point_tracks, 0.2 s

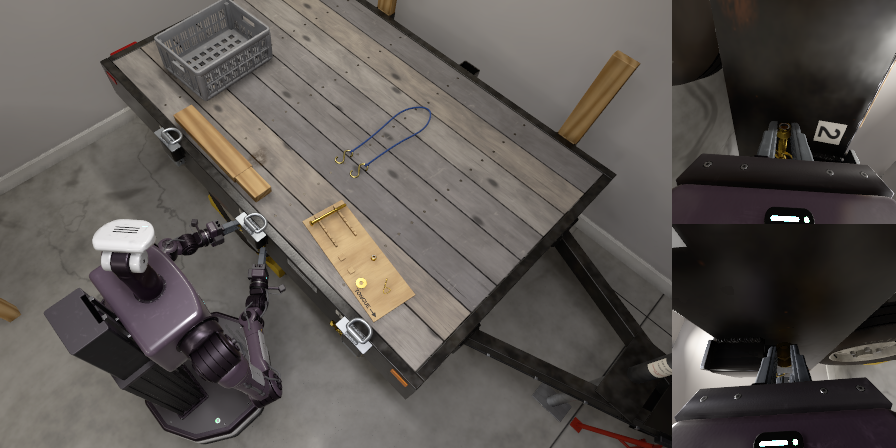R -283 108 1768, 4 -89 46, 0 46 89, 18. L -393 1 1822, 83 -37 42, 16 -56 -81, 18. Base. Camera 2246, 4 -48 -88
0: (258.6, 280.2, 1.714)
1: (261.4, 248.9, 1.751)
2: (262.9, 252.9, 1.786)
10: (208.3, 234.8, 1.771)
11: (236.6, 220.6, 1.806)
12: (236.7, 226.0, 1.837)
base: (0.000, 0.000, 0.000)

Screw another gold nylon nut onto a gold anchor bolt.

0: (258.2, 277.8, 1.696)
1: (262.1, 249.3, 1.759)
2: (261.9, 252.1, 1.776)
10: (210.4, 239.3, 1.806)
11: (236.2, 222.6, 1.814)
12: (237.6, 224.5, 1.832)
